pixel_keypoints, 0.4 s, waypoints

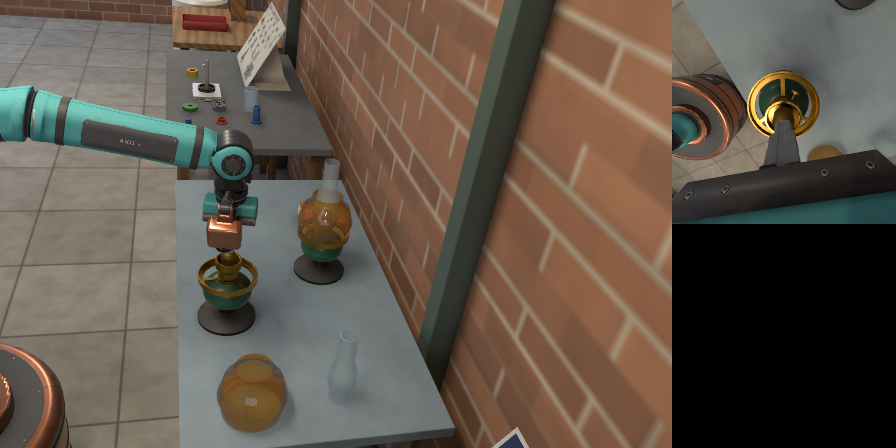R -235 49 1375, -12 84 53, 99 10 7, 0. Camera 1001, 12 -84 -53

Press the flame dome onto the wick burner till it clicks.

R394471506388539506397541506
